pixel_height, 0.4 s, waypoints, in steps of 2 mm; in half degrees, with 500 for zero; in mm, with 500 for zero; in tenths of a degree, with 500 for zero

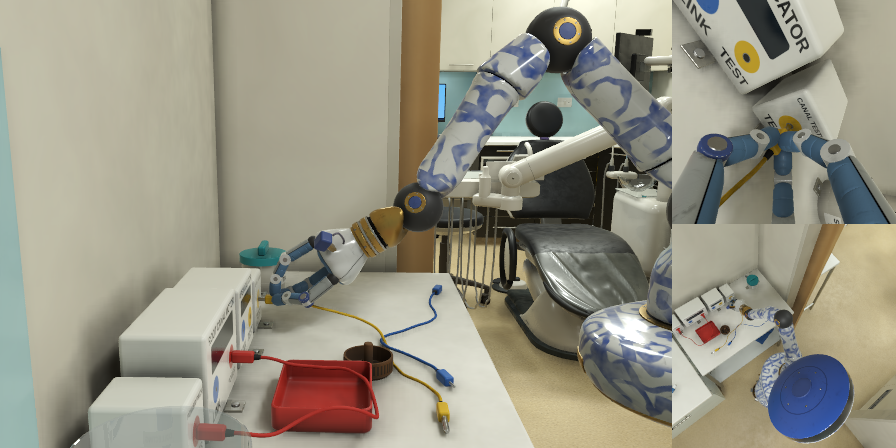R -89 312 987, -84 53 2, -24 -42 87, 4, tips 0 -13 145, 3 1 144, -13 6 145. Base. Camera 1269, 0 20 98, 100 0 0

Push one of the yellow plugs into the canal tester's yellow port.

R267293477500500499496t500515492i485492488m520490488 B500500500
